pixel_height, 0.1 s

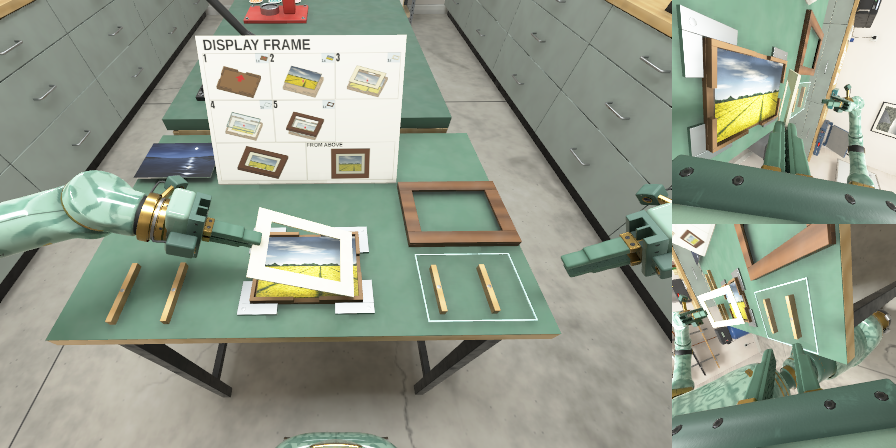R 361 392 227, -78 62 -1, 62 78 1, 22. L -133 388 271, 90 44 4, 44 -90 -5, 2. Base. Head 0 52. Camera 499, 0 79 62, 100 0 0

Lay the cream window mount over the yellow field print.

R573264107 L254238101501499498498 E501500
